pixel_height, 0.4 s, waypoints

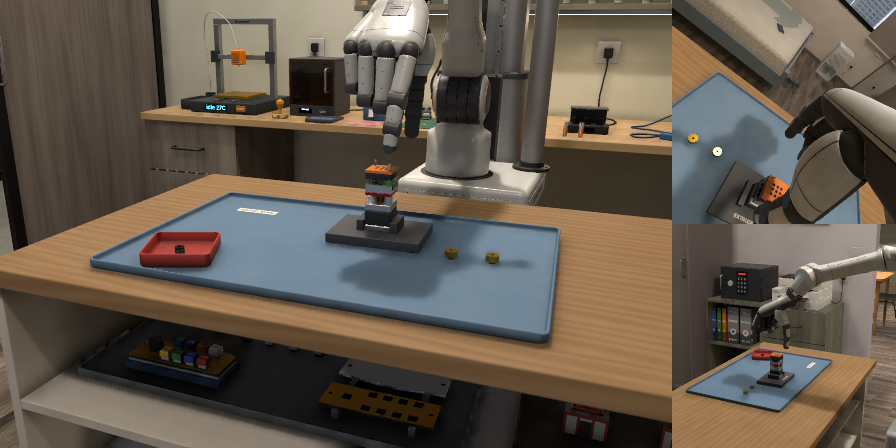R 94 140 866, -1 100 -2, -33 -2 -94, 74, tips 21 2 177, 21 133 178, 9 62 105, -14 57 94, -31 55 85. Base. Camera 312, 0 30 95, 100 -1 0

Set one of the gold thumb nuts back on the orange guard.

R444167131499500500476t500517500i500482500m500500500r500500499l500500500 B500500500
